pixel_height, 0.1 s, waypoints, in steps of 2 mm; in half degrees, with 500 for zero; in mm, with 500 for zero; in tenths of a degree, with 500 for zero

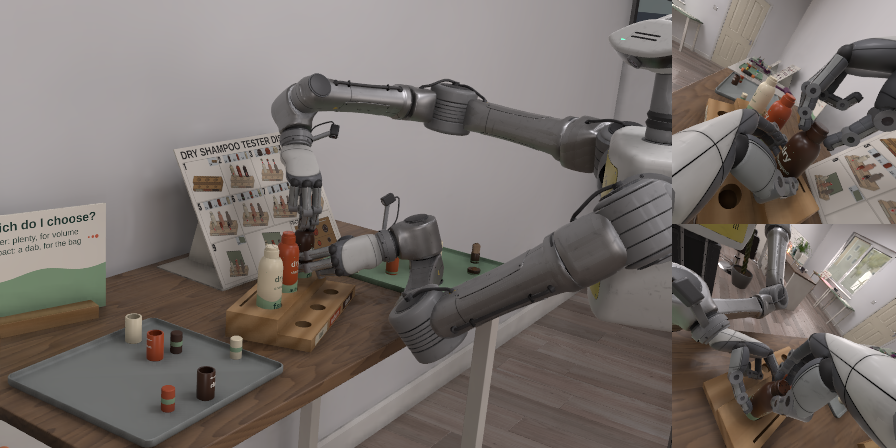R -23 494 1679, 0 100 0, 22 0 -98, 21, tips 15 31 134, 26 68 136, 7 69 136, -11 44 71. L -19 570 1676, -83 37 41, 44 0 90, 38, tips 14 -24 134, 26 -77 135, 7 -78 135, -11 -47 60. Base. Camera 1497, 2 28 96, 100 -7 0

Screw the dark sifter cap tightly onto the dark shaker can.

R305220501500500500486t500503500i500499500m499500500r500500500 L304258463500499500486t500483497i498508498m500508498r500501500 B500500500
